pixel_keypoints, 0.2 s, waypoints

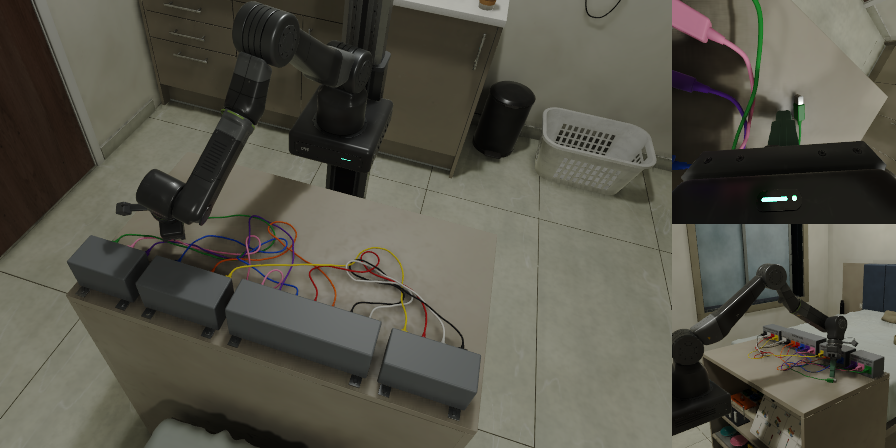R -379 8 1133, -18 31 94, -20 -94 27, 0. Base. Camera 1739, 7 -67 -74

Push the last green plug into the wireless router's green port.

R332467495
